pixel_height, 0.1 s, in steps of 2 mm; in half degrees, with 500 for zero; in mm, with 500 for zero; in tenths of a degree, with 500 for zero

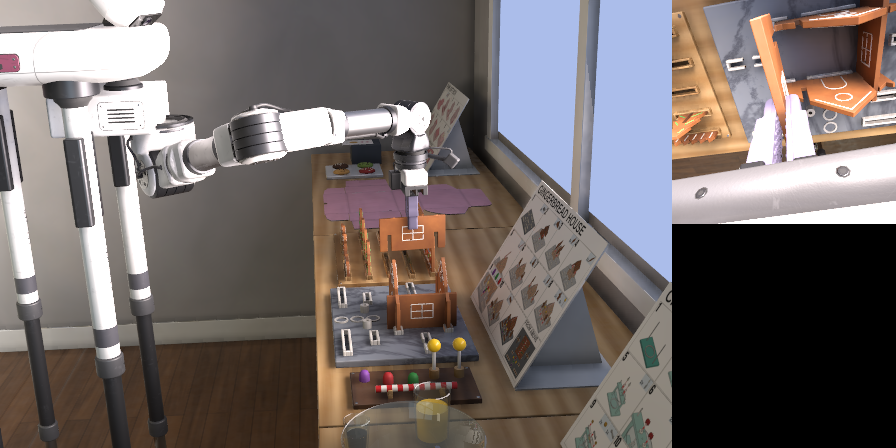R 140 531 1689, 1 100 0, 11 0 -99, 6. Base. Camera 1529, -1 30 95, 100 4 0

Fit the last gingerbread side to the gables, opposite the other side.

R413234489500508500497 B500500500
